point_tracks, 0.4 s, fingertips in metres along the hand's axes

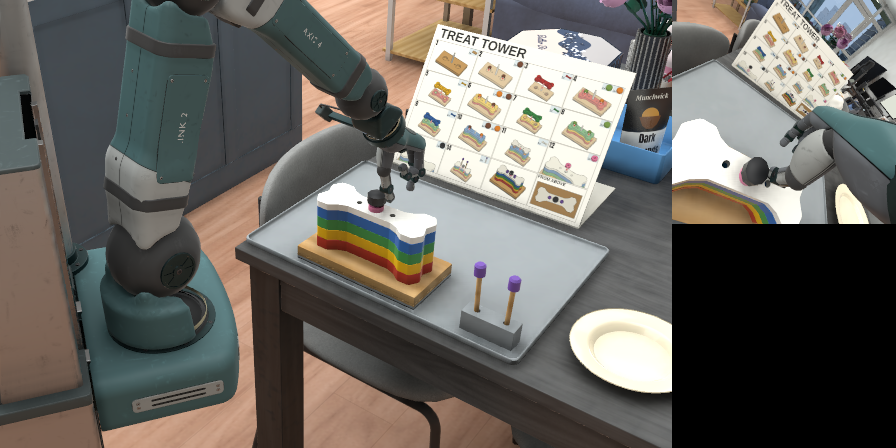R 104 -57 1354, -2 84 54, 73 -35 58, 21, tips 12 24 123, 16 75 126, 7 44 74. Base. Camera 834, 2 -84 -54
0: (403.0, 121.7, 1.289)
1: (389.3, 192.1, 1.342)
2: (406.5, 184.0, 1.366)
3 thumb: (0.012, 0.024, 0.123)
4 index: (0.016, 0.075, 0.126)
5 middle: (0.007, 0.044, 0.074)
base: (0.000, 0.000, 0.000)

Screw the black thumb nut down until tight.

0: (385.3, 123.3, 1.285)
1: (371.3, 194.8, 1.335)
2: (391.0, 184.7, 1.365)
3 thumb: (0.013, 0.016, 0.124)
4 index: (0.016, 0.076, 0.126)
